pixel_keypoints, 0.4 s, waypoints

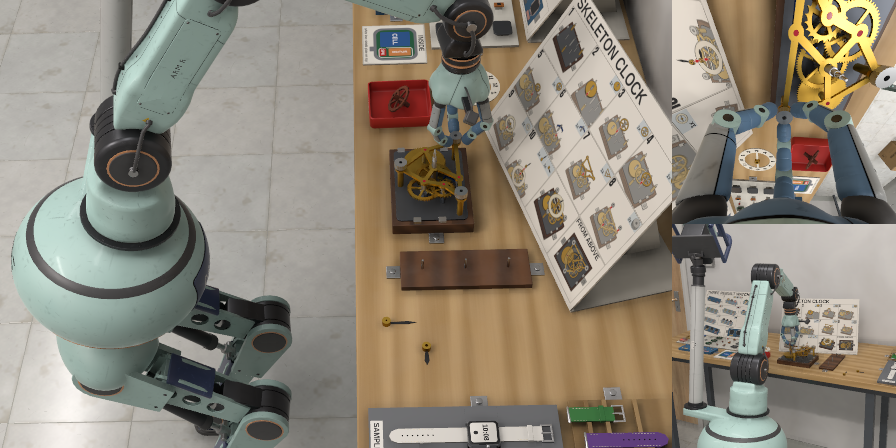R 196 -147 1771, 3 67 74, -92 -27 29, 19, tips 0 -18 147, 15 9 147, -15 8 147. Base. Camera 1315, -4 -66 -75

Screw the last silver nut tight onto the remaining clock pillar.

R622280500624365503612364497t500506498i492496496m508496497 B500500500
